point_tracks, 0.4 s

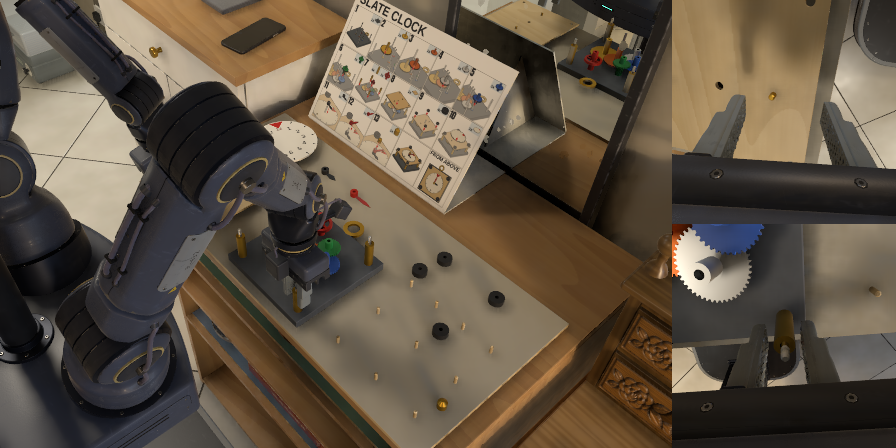R -64 113 1075, -1 70 71, 66 54 -52, 26. L -291 -77 1258, 16 58 80, -75 60 -28, 61. Base. Camera 914, 1 -70 -71
0: (293.4, 242.0, 0.990)
1: (287.0, 283.9, 1.087)
2: (304.7, 300.8, 1.063)
10: (158.9, 140.0, 1.162)
11: (165.3, 195.3, 1.247)
12: (199.6, 170.7, 1.269)
base: (0.000, 0.000, 0.000)

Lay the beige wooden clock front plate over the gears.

0: (296.9, 216.2, 0.948)
1: (289.8, 262.0, 1.046)
2: (308.6, 278.9, 1.022)
10: (161.8, 152.2, 1.182)
11: (167.8, 205.8, 1.266)
12: (201.4, 181.3, 1.290)
